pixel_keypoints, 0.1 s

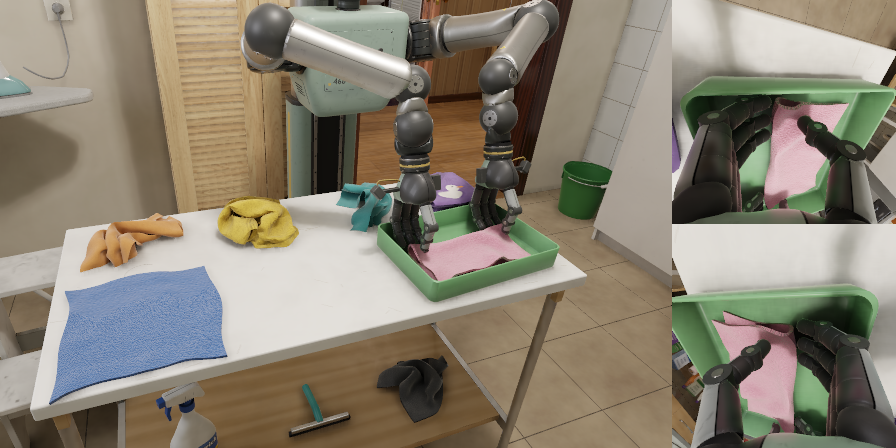R 170 35 999, 8 96 27, -41 -22 89, 30, tips 0 -25 145, 23 23 147, 0 23 147, -23 23 147. L 358 0 1068, 8 96 27, 42 21 -88, 30, tips 0 25 145, 23 -23 146, 0 -23 146, -23 -23 147. Base. Camera 1374, 3 -86 -51

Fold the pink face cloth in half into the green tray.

R578433497588522497572512502t500499500i500501500m500501500r500501500 L660413497667497496649489502t500502500i500499500m500499500r500498500 B500500500
